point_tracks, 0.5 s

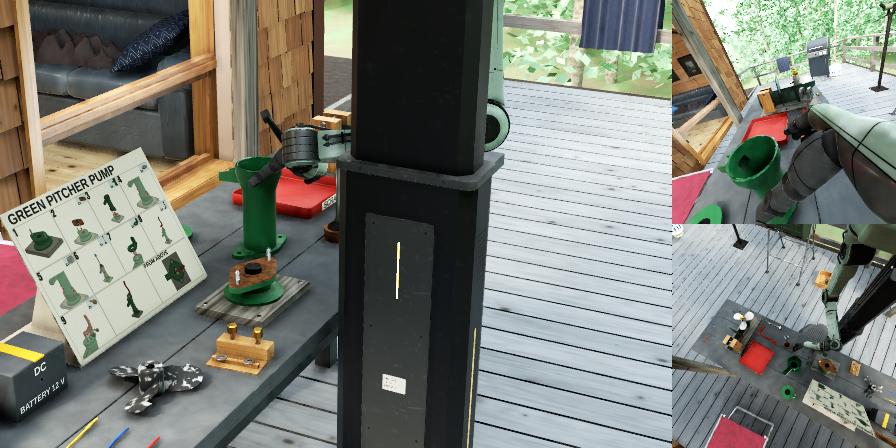R -122 -107 2310, -57 38 73, 68 -28 68, 115, tips 20 -13 147, 27 124 150, 5 126 150, -16 126 145. Base. Camera 1761, 1 -92 -38
0: (308.6, 148.0, 2.222)
1: (254.1, 180.7, 2.264)
2: (299.8, 164.7, 2.356)
3: (0.020, -0.013, 0.147)
4: (0.027, 0.124, 0.150)
5: (0.005, 0.126, 0.150)
6: (-0.016, 0.126, 0.145)
base: (0.000, 0.000, 0.000)

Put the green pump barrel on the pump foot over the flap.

0: (308.7, 150.7, 2.224)
1: (254.3, 183.7, 2.265)
2: (299.8, 167.9, 2.357)
4: (0.027, 0.125, 0.150)
5: (0.005, 0.125, 0.150)
